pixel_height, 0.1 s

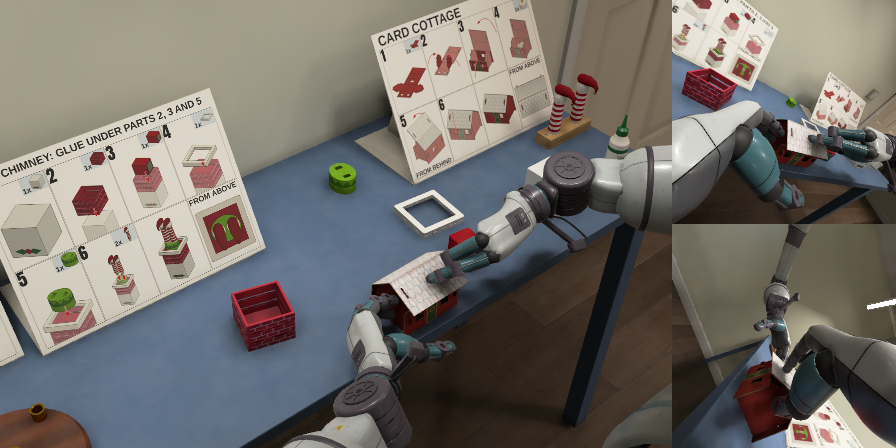R 178 940 999, -78 63 0, -38 -47 -80, 29, tips 19 23 154, 22 91 155, 9 54 91. L 127 962 897, 67 41 62, 68 0 -73, 99, tips 21 1 153, 29 -118 154, 6 -117 154. Base. Camera 1021, 0 64 77, 100 0 0

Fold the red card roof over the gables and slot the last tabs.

R440272077501500499485t502503500i500498500m500500499 L417326058500503500485t500500500i503509502m500499500 B500500500
